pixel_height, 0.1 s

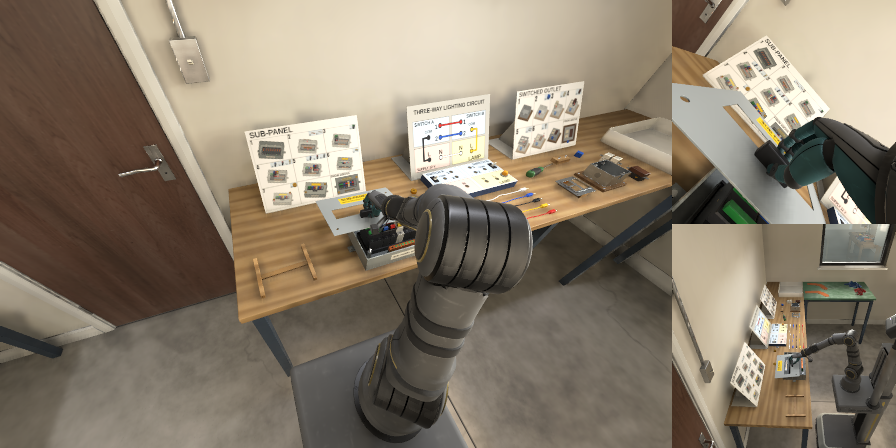R 104 534 542, -13 94 32, -34 -34 87, 10, tips 15 29 104, 19 52 105, 3 52 106. Base. Camera 681, 0 74 68, 100 0 0

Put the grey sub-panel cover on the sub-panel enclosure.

R379212151505502502490t502518493i499487495m500493496
